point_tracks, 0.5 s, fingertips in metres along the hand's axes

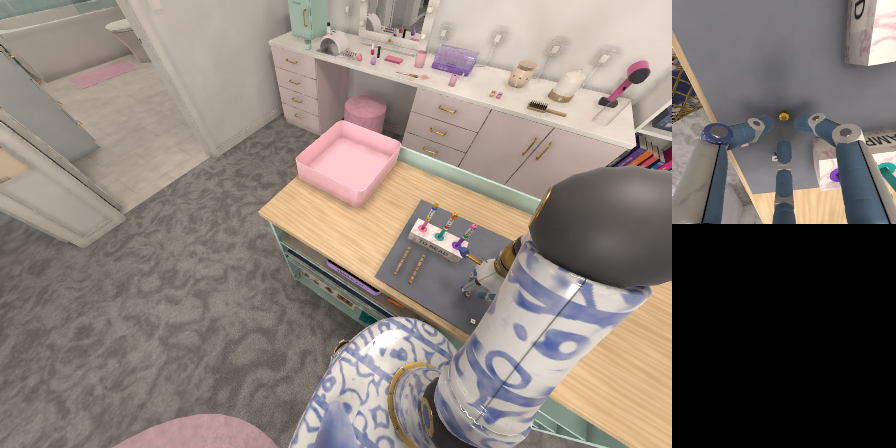R 406 190 657, 0 56 83, 96 -23 16, 28, tips 0 -22 146, 19 11 147, -19 11 147. Base. Camera 716, 0 -56 -83
0: (498.0, 272.4, 0.557)
1: (466.2, 290.1, 0.653)
2: (480.5, 285.6, 0.660)
3 thumb: (0.000, -0.022, 0.146)
4 index: (0.019, 0.011, 0.147)
5 middle: (-0.019, 0.011, 0.147)
base: (0.000, 0.000, 0.000)

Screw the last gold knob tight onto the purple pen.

0: (497.4, 273.9, 0.560)
1: (466.1, 291.6, 0.655)
2: (480.0, 286.5, 0.664)
4 index: (0.020, 0.010, 0.147)
5 middle: (-0.018, 0.012, 0.147)
